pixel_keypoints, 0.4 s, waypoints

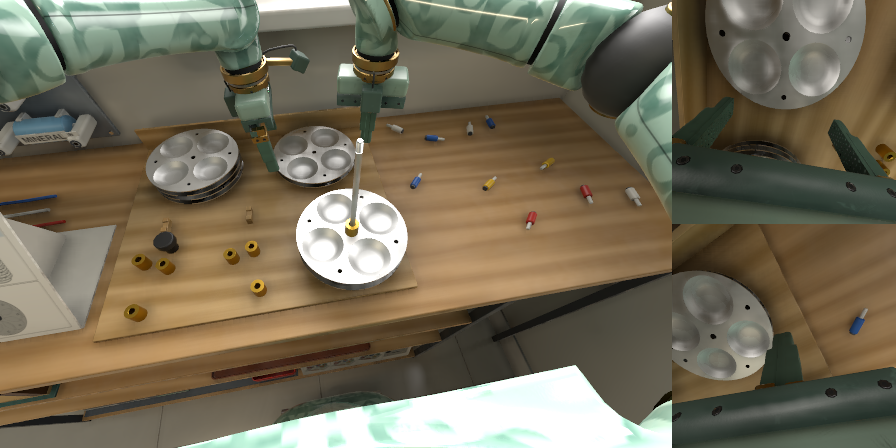R 58 -173 530, 0 55 83, 100 8 -5, 0. L -125 -156 530, 8 54 84, 16 82 -54, 109. Base. Camera 438, 0 -55 -84

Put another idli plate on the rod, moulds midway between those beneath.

R534280524521369520534370520 L415281524434404521433340518
